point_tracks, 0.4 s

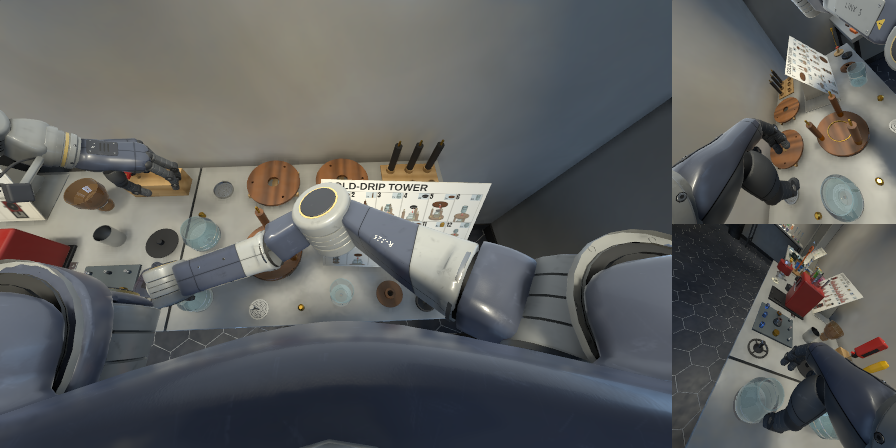R -413 175 611, -5 40 92, -98 -21 4, 75, tips 15 1 125, 24 92 125, 7 92 126, -10 40 66, -22 40 60. L -388 -81 533, 4 39 92, -92 37 -11, 44, tips 15 -17 124, 24 -76 125, 6 -76 125, -10 -41 66, -21 -39 60. Base. Head -3 66. Camera 767, 0 -41 -91
0: (138.8, 284.3, 0.501)
1: (189.7, 296.5, 0.609)
2: (153.9, 288.0, 0.613)
3: (0.015, 0.001, 0.125)
4: (0.024, 0.092, 0.125)
5: (0.007, 0.092, 0.126)
6: (-0.010, 0.040, 0.066)
7: (-0.022, 0.040, 0.060)
10: (109.9, 149.8, 0.422)
11: (144.3, 191.2, 0.529)
12: (173.5, 181.0, 0.536)
13: (0.015, -0.017, 0.124)
14: (0.024, -0.076, 0.125)
15: (0.006, -0.076, 0.125)
16: (-0.010, -0.041, 0.066)
17: (-0.021, -0.039, 0.060)
base: (0.000, 0.000, 0.000)
head: (-0.051, 1.150)

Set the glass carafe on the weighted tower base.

0: (142.4, 284.6, 0.510)
1: (191.9, 296.2, 0.619)
2: (156.5, 287.8, 0.622)
3: (0.015, 0.002, 0.125)
4: (0.024, 0.091, 0.125)
10: (110.3, 149.6, 0.422)
11: (144.6, 191.0, 0.529)
12: (173.8, 180.8, 0.536)
13: (0.015, -0.016, 0.124)
16: (-0.010, -0.040, 0.066)
17: (-0.021, -0.039, 0.059)
